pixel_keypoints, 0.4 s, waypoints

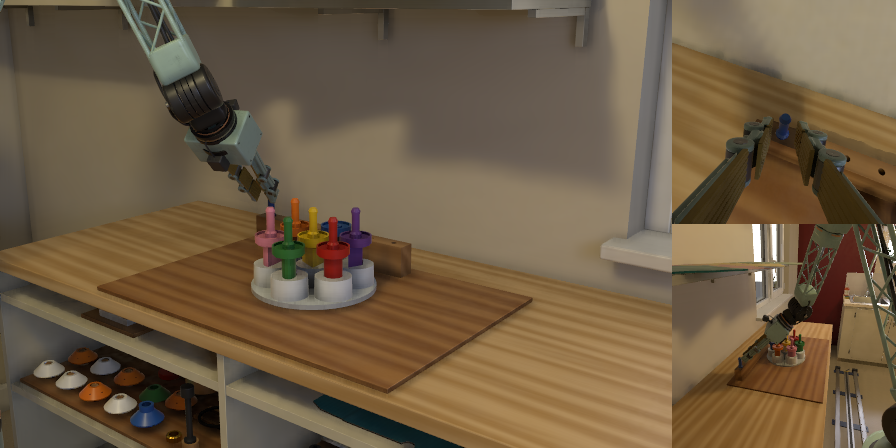R -159 -72 1759, 30 49 82, 91 10 -39, 32. Base. Camera 1423, 0 -96 -27

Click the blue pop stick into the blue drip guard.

R411423517421466516442469516 B500500500
